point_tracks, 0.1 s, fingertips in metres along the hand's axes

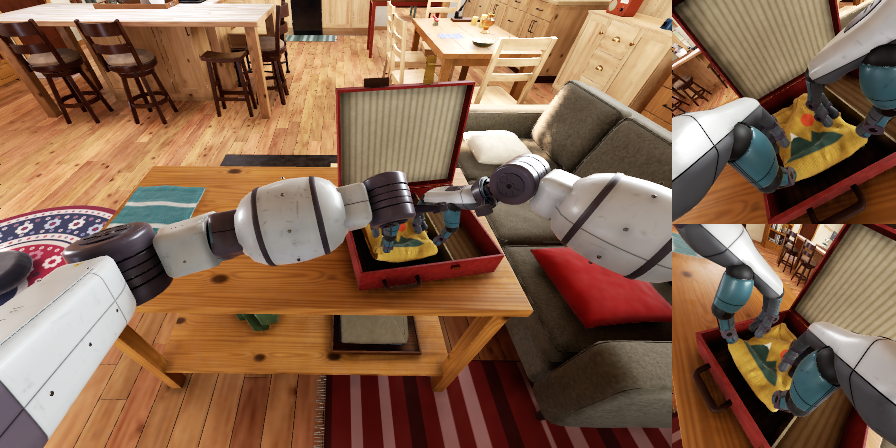R 243 23 747, -9 75 65, -61 -56 56, 34, tips 21 31 153, 30 85 154, 6 85 154. L 123 36 733, 11 72 69, 11 68 -73, 35, tips 21 -30 153, 30 -86 154, 6 -86 154. Base. Head 0 45. Camera 1449, 0 -71 -71
0: (444.0, 194.1, 0.669)
1: (436.7, 237.9, 0.732)
2: (420.2, 225.9, 0.762)
3 thumb: (0.021, 0.031, 0.153)
4 index: (0.030, 0.085, 0.154)
5 middle: (0.006, 0.085, 0.154)
10: (383.2, 201.1, 0.651)
11: (385.8, 245.2, 0.713)
12: (380.7, 229.7, 0.753)
13 thumb: (0.021, -0.030, 0.153)
14 index: (0.030, -0.086, 0.154)
15 middle: (0.006, -0.086, 0.154)
base: (0.000, 0.000, 0.000)
head: (-0.002, 0.785)

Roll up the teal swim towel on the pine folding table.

0: (443.5, 190.4, 0.668)
1: (437.4, 235.8, 0.726)
2: (420.5, 224.3, 0.759)
3 thumb: (0.021, 0.030, 0.153)
4 index: (0.030, 0.086, 0.155)
10: (382.8, 197.4, 0.651)
11: (386.2, 243.2, 0.707)
12: (381.0, 228.5, 0.750)
